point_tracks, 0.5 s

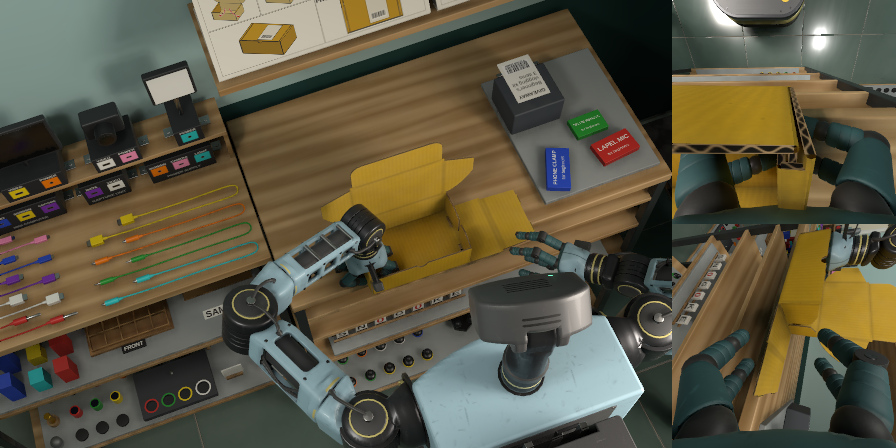R 382 63 1794, -84 -16 51, -36 -54 -76, 70, tips 18 -43 131, 19 43 131, -19 43 131, -19 -43 131. L 66 108 1854, 8 46 88, -95 31 -8, 6, tips 19 13 108, 19 -9 106, -19 -9 106, -19 13 108. Base. Camera 2504, -8 -47 -88
0: (581.1, 265.1, 1.732)
1: (527.1, 265.2, 1.828)
2: (518.5, 242.3, 1.759)
3: (0.018, -0.043, 0.131)
4: (0.019, 0.043, 0.131)
5: (-0.019, 0.043, 0.131)
6: (-0.019, -0.043, 0.131)
10: (363.7, 249.4, 1.748)
11: (360.7, 276.4, 1.853)
12: (372.2, 272.5, 1.855)
13: (0.019, 0.013, 0.108)
14: (0.019, -0.009, 0.106)
15: (-0.019, -0.009, 0.106)
16: (-0.019, 0.013, 0.108)
base: (0.000, 0.000, 0.000)

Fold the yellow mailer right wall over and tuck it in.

0: (571.9, 290.4, 1.759)
1: (525.2, 274.5, 1.863)
2: (520.8, 249.8, 1.793)
3: (0.018, -0.044, 0.131)
4: (0.019, 0.044, 0.131)
5: (-0.019, 0.044, 0.131)
6: (-0.019, -0.044, 0.131)
10: (364.0, 251.8, 1.757)
11: (362.4, 278.3, 1.862)
12: (371.4, 275.4, 1.863)
13: (0.019, 0.010, 0.106)
14: (0.019, -0.007, 0.105)
15: (-0.019, -0.007, 0.105)
16: (-0.019, 0.008, 0.105)
